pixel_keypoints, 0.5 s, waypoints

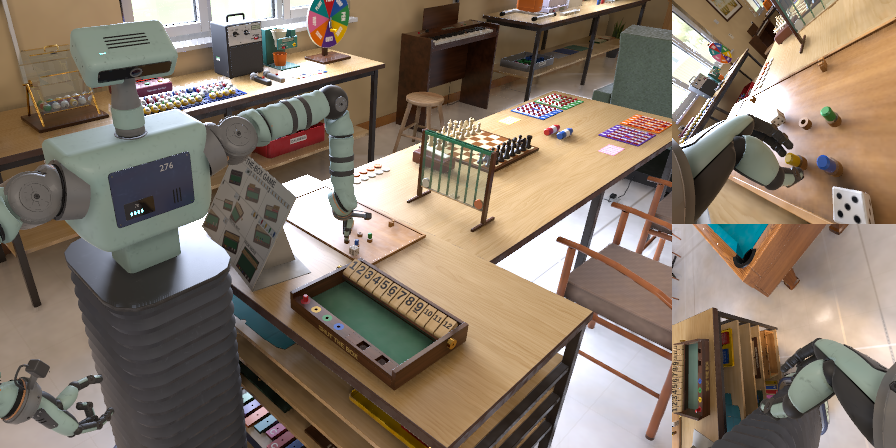R -383 283 929, 44 -19 88, 31 95 6, 28, tips 13 11 104, 13 67 105, 5 37 62. L 34 35 1823, -1 87 50, -5 50 -87, 25, tips 13 -20 105, 20 -58 105, 5 -58 105. Base. Camera 973, 1 -87 -50

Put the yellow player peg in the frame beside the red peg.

R201812500261733499272778500t500500500i500500500m500500500 L511465500509518503510510497t500495500i500509500m500507500
